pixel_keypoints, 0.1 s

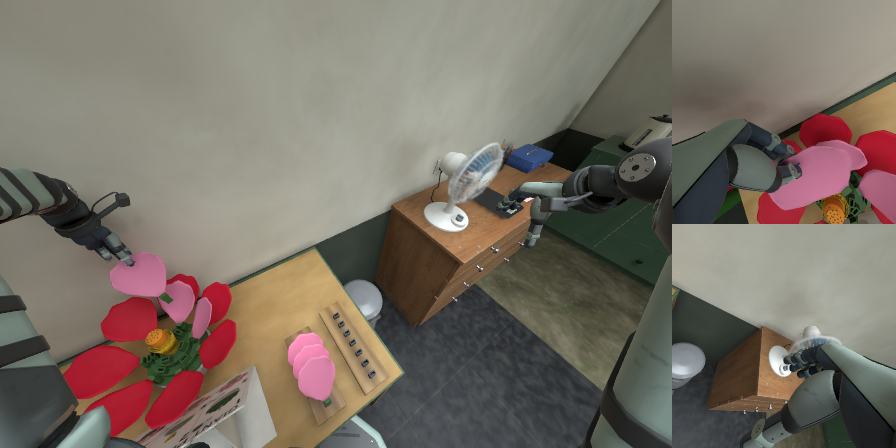R 345 -1 432, 0 71 71, 3 -71 71, 81, tips 13 -10 103, 18 89 104, 3 90 105, -11 90 102. L -505 93 548, 43 83 36, 68 -4 -73, 0, tips 13 -35 104, 20 -44 105, 5 -45 104, -9 -36 47. Base. Camera 825, 0 -71 -71

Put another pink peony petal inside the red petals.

R720416498 L230519495274577500274576499t501488496i499506498m500504498r500500500
